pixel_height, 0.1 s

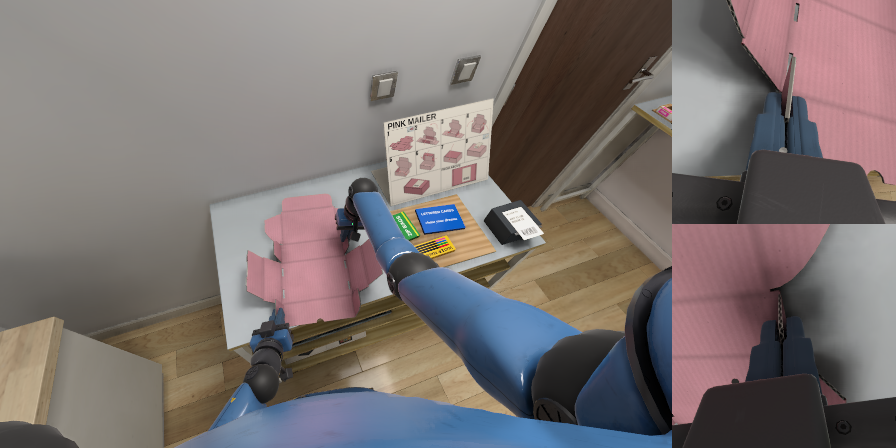R 30 842 525, -19 98 -4, 97 20 15, 6. L -162 843 266, -1 55 83, 97 -19 14, 6. Base. Head -8 56. Camera 887, 0 83 56, 100 0 0

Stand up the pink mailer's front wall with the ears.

R343237051516502490494 L277314044500500500494 B500500500
